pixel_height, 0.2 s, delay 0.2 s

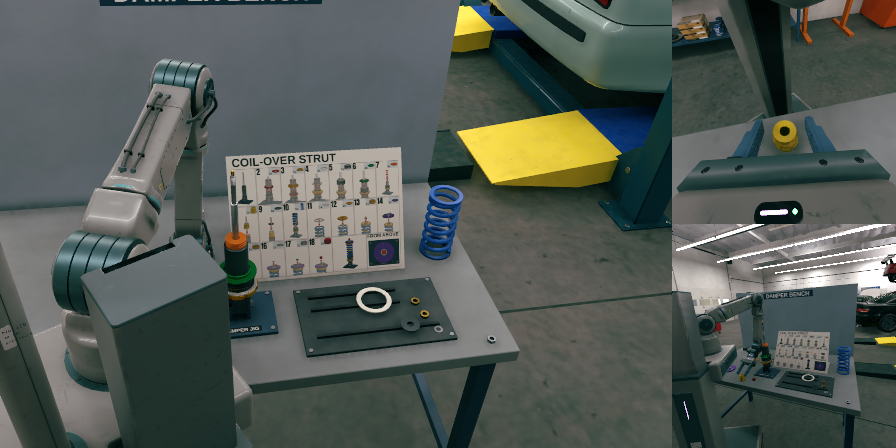R -244 1002 833, 5 59 -81, -100 0 -6, 59. Base. Camera 1053, 4 62 79, 100 -6 0

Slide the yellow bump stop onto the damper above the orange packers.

R183364021500500500501 B500500500
